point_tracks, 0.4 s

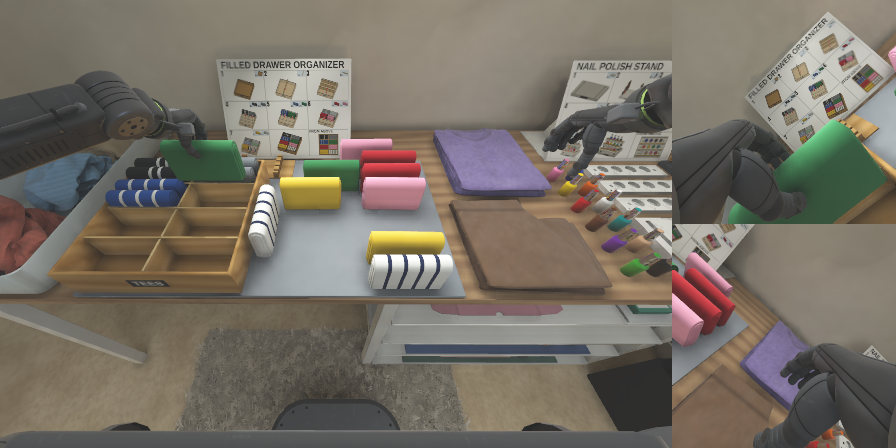R 419 -123 469, 1 64 77, 0 -77 64, 63, tips 12 1 105, 18 77 106, 4 77 106, -10 77 102, -23 78 90. L -305 -174 565, -1 46 89, -1 89 -46, 33, tips 12 -15 104, 18 -61 105, 3 -61 105, -11 -61 102, -23 -57 92. Base. Head 0 50. Camera 546, 0 -64 -77
0: (615.7, 89.3, 0.377)
1: (574.1, 171.1, 0.443)
2: (548.8, 144.1, 0.496)
3: (0.012, 0.001, 0.105)
4: (0.018, 0.077, 0.106)
5: (0.004, 0.077, 0.106)
6: (-0.010, 0.077, 0.102)
7: (-0.023, 0.078, 0.090)
10: (167.2, 96.5, 0.458)
11: (195.4, 154.0, 0.553)
12: (201.4, 136.2, 0.577)
13: (0.012, -0.015, 0.104)
14: (0.018, -0.061, 0.105)
15: (0.003, -0.061, 0.105)
16: (-0.011, -0.061, 0.102)
17: (-0.023, -0.057, 0.092)
base: (0.000, 0.000, 0.000)
head: (0.001, 0.879)

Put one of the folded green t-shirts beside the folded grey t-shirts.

0: (616.0, 89.3, 0.377)
1: (574.1, 171.1, 0.443)
2: (548.9, 144.1, 0.495)
3: (0.013, 0.002, 0.105)
4: (0.018, 0.077, 0.105)
7: (-0.023, 0.078, 0.091)
10: (169.3, 103.3, 0.464)
11: (198.3, 156.1, 0.562)
12: (202.5, 143.3, 0.579)
13: (0.012, -0.029, 0.101)
14: (0.017, -0.053, 0.104)
15: (0.003, -0.057, 0.104)
16: (-0.011, -0.059, 0.102)
